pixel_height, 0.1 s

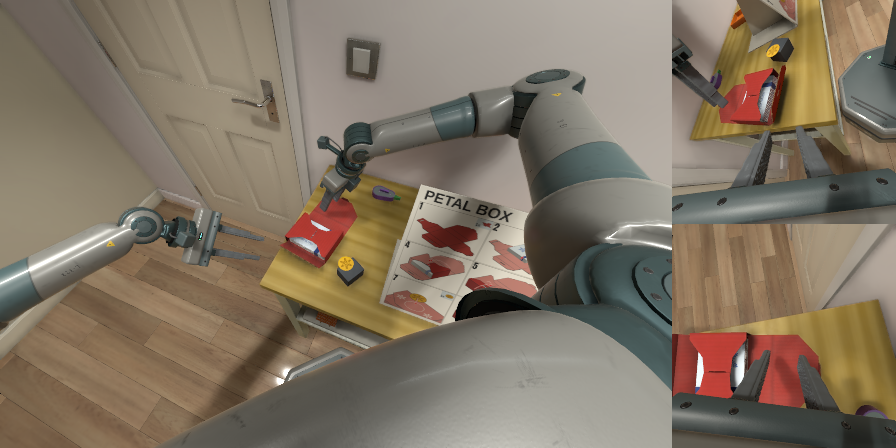R -18 614 503, -28 95 12, 64 9 77, 46. L -217 607 335, 69 70 18, -18 41 -89, 41. Base. Head -22 55. Camera 661, 0 83 56, 100 0 0

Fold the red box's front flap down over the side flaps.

R326201031510485498496 L261255046512519504500 B500500500 E500499
